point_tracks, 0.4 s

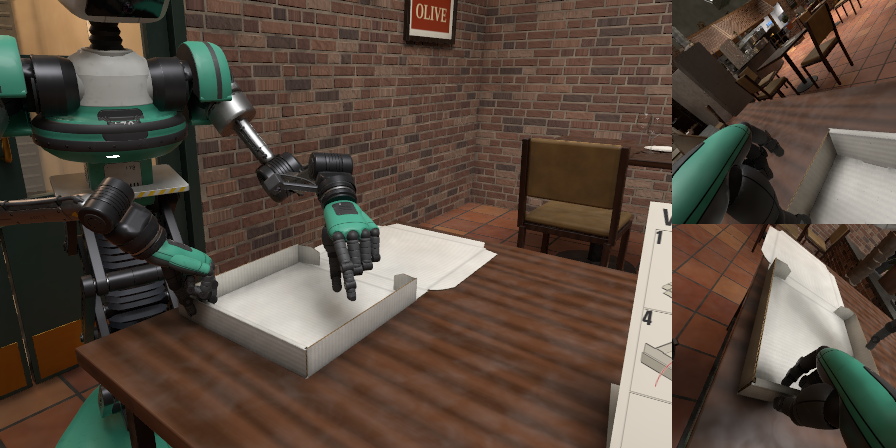R -239 140 789, 0 96 30, 83 -16 53, 0, tips 16 49 124, 15 78 126, 6 45 62, -10 43 56, -22 42 51. L 12 96 725, 7 100 1, -22 1 98, 50, tips 16 -2 124, 15 -91 126, 6 -44 74, -10 -40 66, -21 -39 59. Base. Camera 1182, 0 -95 -30
0: (183.3, 238.9, 0.753)
1: (183.8, 309.4, 0.783)
2: (195.8, 306.3, 0.794)
3: (0.016, 0.049, 0.124)
4: (0.015, 0.078, 0.126)
5: (0.006, 0.045, 0.062)
6: (-0.010, 0.043, 0.056)
7: (-0.022, 0.042, 0.051)
10: (337.6, 207.3, 0.724)
11: (337.8, 283.7, 0.759)
12: (348.9, 289.3, 0.691)
13: (0.016, -0.002, 0.124)
14: (0.015, -0.091, 0.126)
15: (0.006, -0.044, 0.074)
16: (-0.010, -0.040, 0.066)
17: (-0.021, -0.039, 0.059)
base: (0.000, 0.000, 0.000)

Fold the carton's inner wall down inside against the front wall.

0: (183.6, 240.0, 0.753)
1: (183.9, 310.3, 0.784)
2: (196.0, 307.3, 0.794)
3: (0.023, 0.076, 0.108)
4: (0.018, 0.052, 0.120)
5: (0.006, 0.045, 0.063)
6: (-0.010, 0.043, 0.055)
10: (294.0, 214.4, 0.669)
11: (296.5, 295.8, 0.706)
12: (295.5, 304.6, 0.636)
13: (0.015, -0.003, 0.124)
17: (-0.022, -0.039, 0.059)
